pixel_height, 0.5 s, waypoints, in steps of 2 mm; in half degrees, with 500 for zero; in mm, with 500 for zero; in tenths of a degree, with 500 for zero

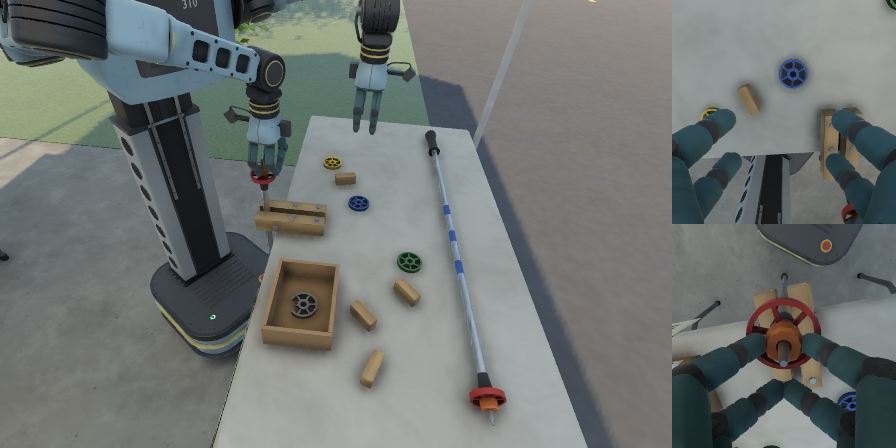R -124 471 670, 0 100 0, 26 0 97, 22, tips 19 -19 130, 19 19 131, -19 6 127, -19 -6 127. L 94 390 773, 0 100 0, -16 0 -99, 67, tips 19 41 131, 19 -42 131, -19 -41 131, -19 41 131. Base. Camera 1399, 4 69 72, 100 -6 0

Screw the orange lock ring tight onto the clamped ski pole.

R269163464501406500514t500494501i500506500m500518504r500482504 L365118505500500500501t500500500i500500500m500500500r500501500 B500500500
